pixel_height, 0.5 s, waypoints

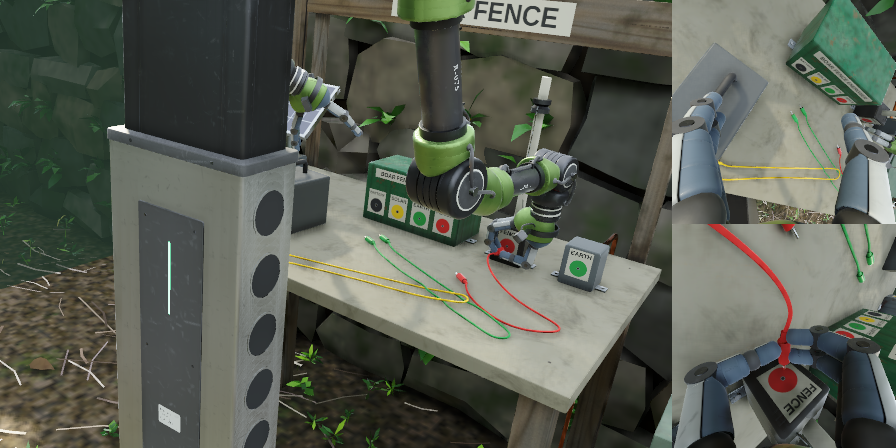R 400 511 1279, -48 76 43, -68 -64 37, 5, tips 0 -11 127, 12 10 130, -12 11 130. L 6 319 1426, 39 84 37, 92 -33 -21, 126, tips 0 75 145, 12 -74 147, -12 -74 147. Base. Camera 552, 3 35 94, 100 -9 0

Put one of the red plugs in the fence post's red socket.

R499251040499501501495t500508496i500493496m500492496 L325136232 B500500500
